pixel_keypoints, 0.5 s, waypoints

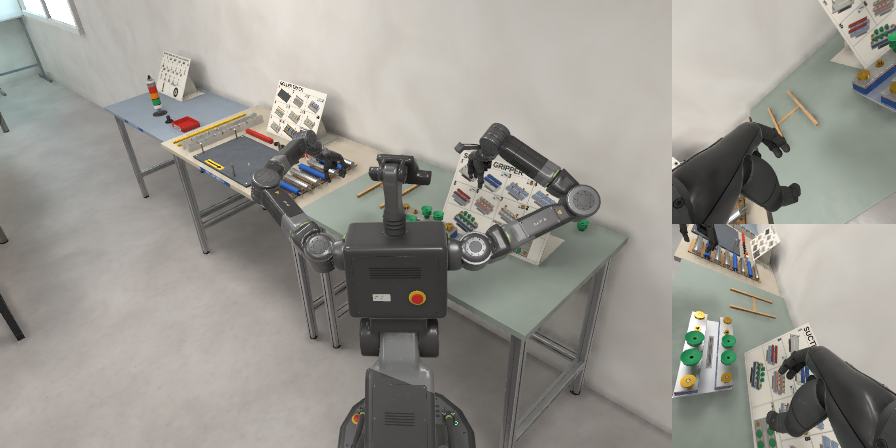R 471 -148 1793, 10 83 55, -8 -54 84, 55, tips 15 12 124, 24 82 125, 6 82 125, -10 40 66, -21 39 59. L -2 -188 2131, 11 83 55, -79 41 -46, 47, tips 15 -16 124, 24 -77 125, 6 -77 125, -10 -41 66, -22 -40 59. Base. Camera 2066, -11 -83 -55

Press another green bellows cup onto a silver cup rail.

R666346490667406488661388493t500500500i500500500m500500500r500500500l500500500 L495388500491434499506423501t501500500i500500500m500500500r500500500l500500500 B500500500
